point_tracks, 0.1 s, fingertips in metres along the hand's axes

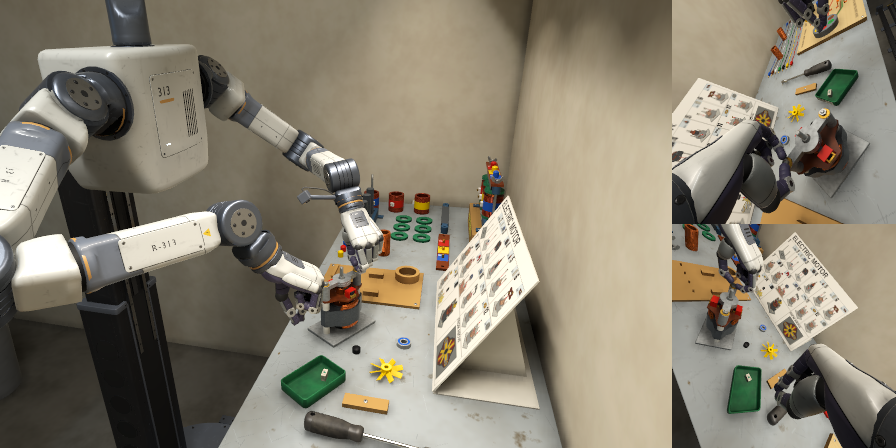R -63 163 809, -1 92 39, 96 -10 27, 0, tips 13 38 123, 19 48 125, 7 44 68, -10 41 61, -21 40 55. L 51 106 1054, 6 90 43, -40 -37 84, 0, tips 18 -36 105, 19 -57 108, 6 -44 68, -10 -40 61, -21 -39 55. Base. Camera 644, -1 -92 -39
0: (297.9, 254.3, 0.762)
1: (293.7, 316.3, 0.806)
2: (304.9, 314.5, 0.811)
3 thumb: (0.013, 0.038, 0.123)
4 index: (0.019, 0.048, 0.125)
5 middle: (0.007, 0.044, 0.068)
6 ring: (-0.010, 0.041, 0.061)
7 little: (-0.021, 0.040, 0.055)
10: (355.5, 221.9, 1.002)
11: (355.5, 267.1, 1.062)
12: (359.3, 271.1, 1.045)
13 thumb: (0.018, -0.036, 0.105)
14 index: (0.019, -0.057, 0.108)
15 middle: (0.006, -0.044, 0.068)
16 ring: (-0.010, -0.040, 0.061)
17 little: (-0.021, -0.039, 0.055)
base: (0.000, 0.000, 0.000)

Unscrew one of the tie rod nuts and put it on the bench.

0: (297.9, 254.2, 0.762)
1: (293.7, 316.2, 0.806)
2: (304.8, 314.5, 0.811)
3 thumb: (0.014, 0.042, 0.122)
4 index: (0.019, 0.050, 0.125)
10: (356.6, 222.7, 1.001)
11: (353.7, 267.8, 1.061)
12: (360.7, 270.7, 1.049)
13 thumb: (0.018, -0.041, 0.103)
14 index: (0.020, -0.051, 0.105)
15 middle: (0.006, -0.044, 0.066)
16 ring: (-0.010, -0.040, 0.059)
17 little: (-0.021, -0.039, 0.054)
